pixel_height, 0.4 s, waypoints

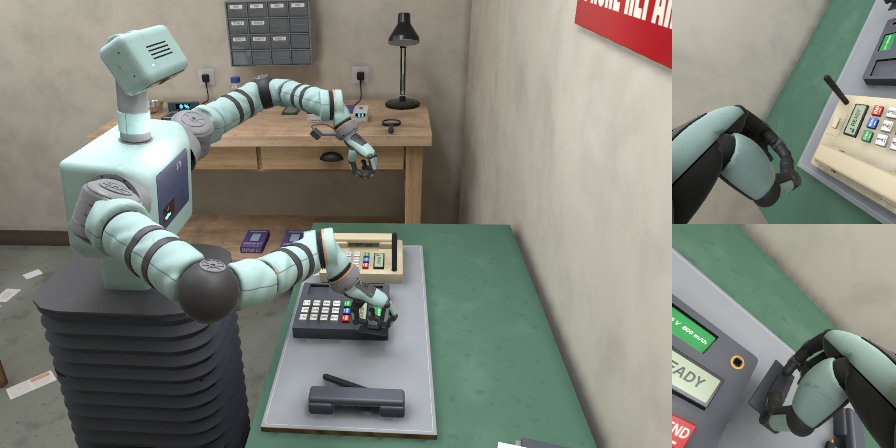R 52 694 968, 0 100 2, 97 0 -24, 12, tips 14 21 91, 14 55 92, 5 38 53. L 51 542 1396, 0 100 0, -86 0 51, 0, tips 15 -33 90, 16 -43 91, 6 -37 57. Base. Camera 756, -1 43 90, 100 3 0

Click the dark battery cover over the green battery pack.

R375316066503429500488t500506498i501492497m500500500 L363178214t500499499i501502499m500500500 B500500500
